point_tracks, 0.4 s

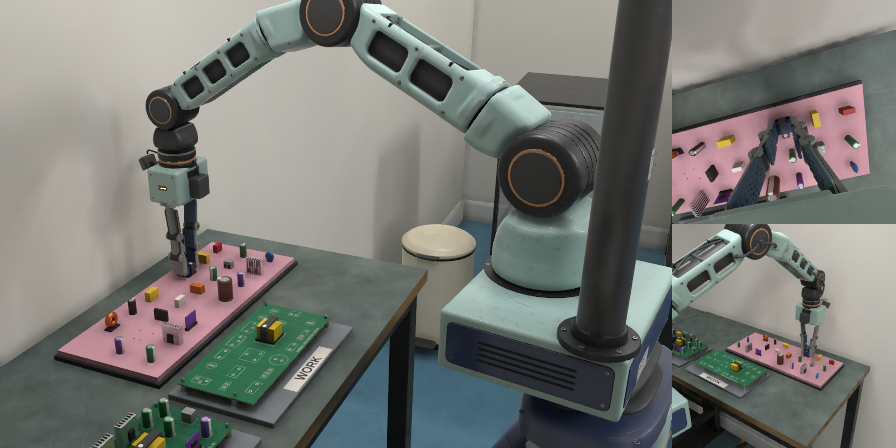R -268 64 1397, 0 92 39, 40 -36 84, 23. Base. Camera 630, 0 -92 -39
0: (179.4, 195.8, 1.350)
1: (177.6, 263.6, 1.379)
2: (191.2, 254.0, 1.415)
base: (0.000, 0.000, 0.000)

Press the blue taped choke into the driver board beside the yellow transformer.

0: (179.4, 183.1, 1.336)
1: (181.2, 249.3, 1.374)
2: (187.9, 245.0, 1.391)
